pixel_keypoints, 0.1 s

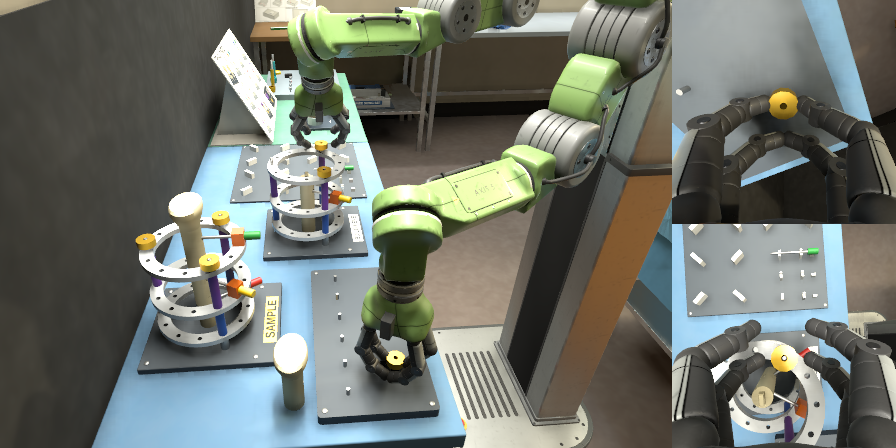R -32 -186 987, 1 48 88, 100 -4 1, 40, tips 18 -28 146, 18 28 146, -18 28 146, -18 -28 146. L 82 209 684, 0 84 54, 90 24 -37, 20, tips 19 17 146, 18 -19 145, -18 -5 140, -18 6 141. Base. Camera 564, 0 -84 -54

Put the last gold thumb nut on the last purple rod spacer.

R481296486471360488497358487t500502500i500498500m500498500r500502500 L559601493562698498544691489t500476489i500533483m500518490r500481490 B500500500
